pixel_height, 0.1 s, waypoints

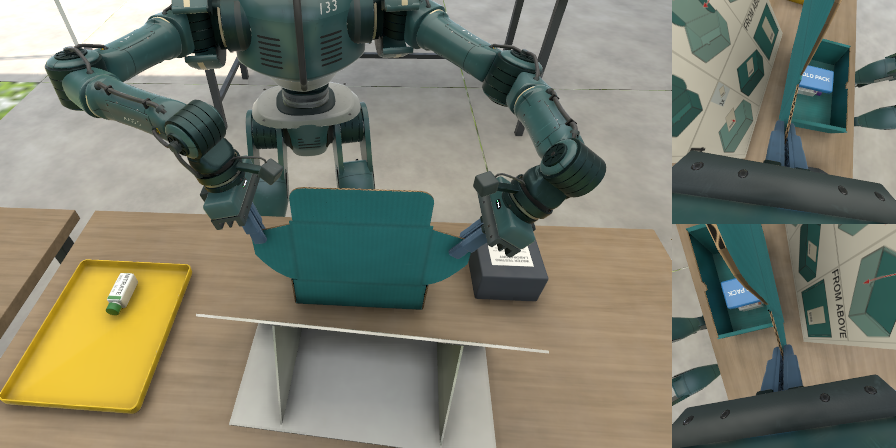R -141 531 486, 26 96 -3, -8 -1 -100, 2. L 184 545 460, -56 82 5, 9 0 100, 2. Base. Camera 731, -2 72 69, 100 3 0

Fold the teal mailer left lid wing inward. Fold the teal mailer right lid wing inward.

R258232200500506500498 L457247184500494500498 B499500500
